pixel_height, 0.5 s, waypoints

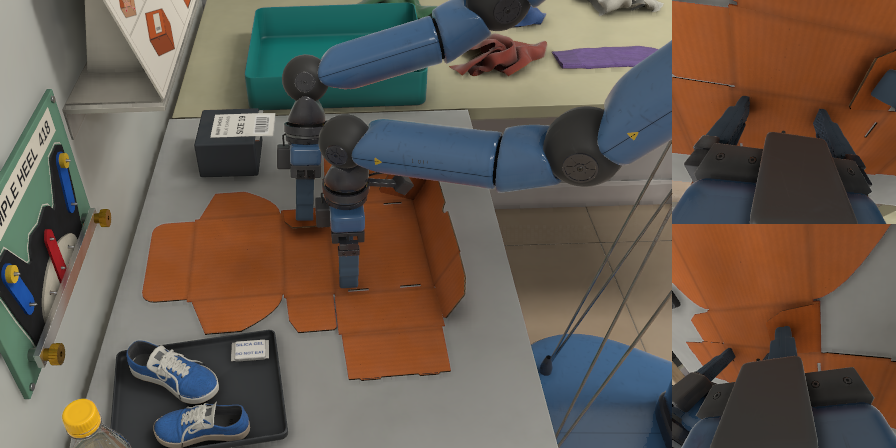R -79 797 956, -5 93 -37, -8 37 93, 0. L -9 811 859, -2 100 0, -6 0 100, 94. Base. Camera 826, -2 65 76, 100 3 0

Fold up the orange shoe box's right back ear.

R302167099522502508500 L352254025500501498472 B500500500
